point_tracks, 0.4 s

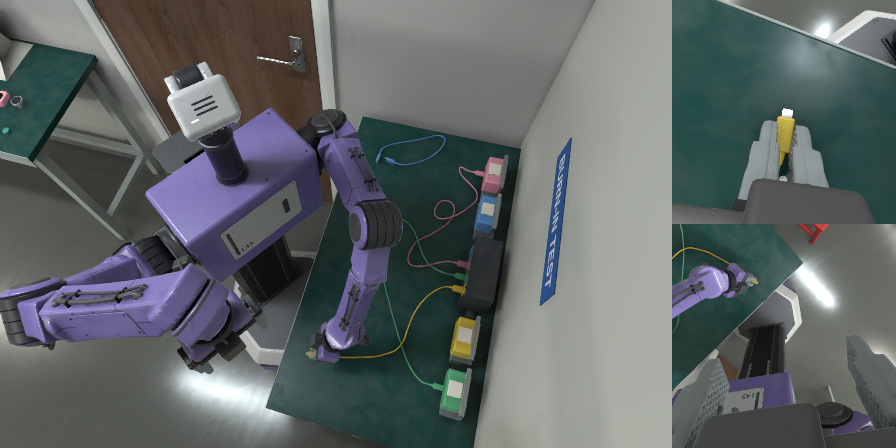R -160 182 755, 5 43 90, -76 60 -25, 94. L -56 355 1342, -38 47 80, 8 -84 53, 12. Base. Camera 1381, -5 -43 -90
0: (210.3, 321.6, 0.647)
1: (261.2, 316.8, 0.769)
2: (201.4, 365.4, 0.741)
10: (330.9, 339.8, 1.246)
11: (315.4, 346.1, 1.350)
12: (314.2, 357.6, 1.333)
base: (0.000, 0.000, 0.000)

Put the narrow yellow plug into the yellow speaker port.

0: (210.2, 321.5, 0.647)
1: (261.2, 316.7, 0.769)
2: (201.4, 365.3, 0.741)
10: (343.8, 330.0, 1.222)
11: (326.7, 345.6, 1.315)
12: (328.8, 352.6, 1.304)
